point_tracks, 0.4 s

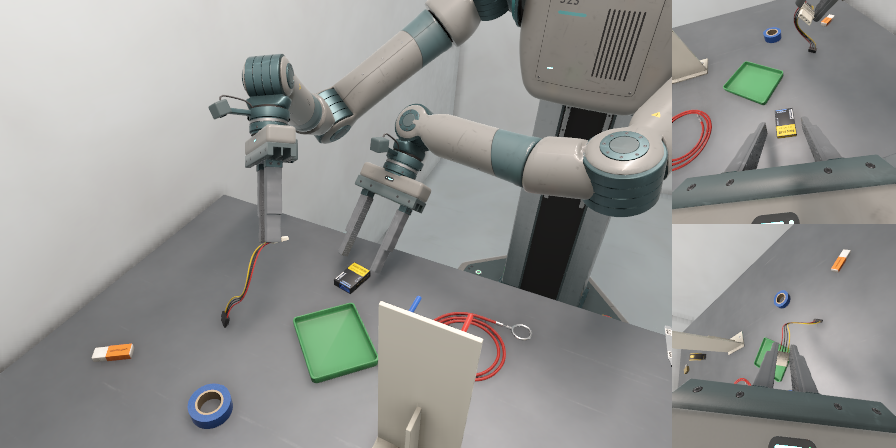R -107 18 811, 1 100 -5, -43 5 90, 21. L 46 61 926, -41 91 6, -76 -37 54, 64. Camera 664, -5 -79 -62
0: (268.2, 160.5, 0.817)
1: (272.7, 233.9, 0.793)
2: (264.9, 234.7, 0.830)
10: (386.9, 196.8, 0.919)
11: (342.6, 247.2, 0.949)
12: (378.2, 265.8, 0.904)

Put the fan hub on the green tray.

0: (268.0, 160.3, 0.817)
1: (270.6, 234.0, 0.802)
2: (266.8, 234.4, 0.820)
10: (386.6, 198.1, 0.920)
11: (342.2, 248.3, 0.951)
12: (377.7, 267.1, 0.906)
